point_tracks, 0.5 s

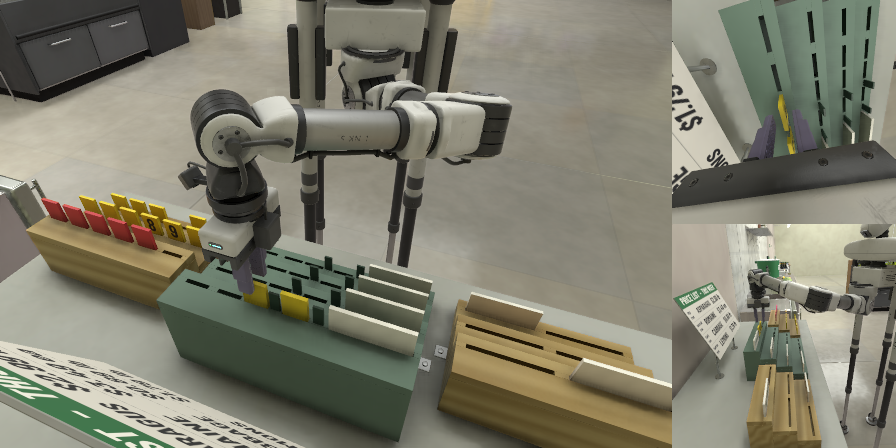R -117 73 553, -1 77 64, 35 -59 72, 25. Base. Camera 623, 1 -77 -64
0: (239.3, 207.1, 0.476)
1: (243.0, 286.5, 0.537)
2: (259.2, 264.4, 0.569)
base: (0.000, 0.000, 0.000)

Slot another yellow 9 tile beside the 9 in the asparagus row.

0: (191.1, 163.2, 0.506)
1: (199.8, 243.0, 0.567)
2: (217.6, 224.3, 0.599)
